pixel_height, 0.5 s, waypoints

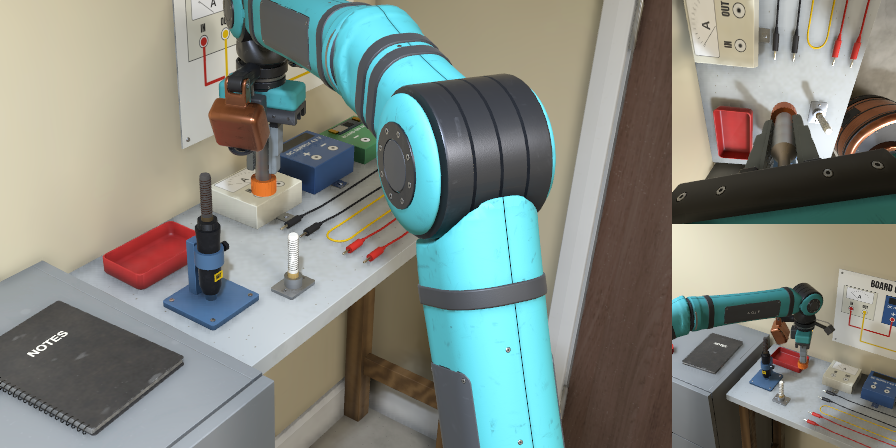R -89 566 1166, 0 100 0, 95 0 -30, 22. Camera 723, 1 50 87, 100 -3 0

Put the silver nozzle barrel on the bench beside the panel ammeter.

R267220057500502500478
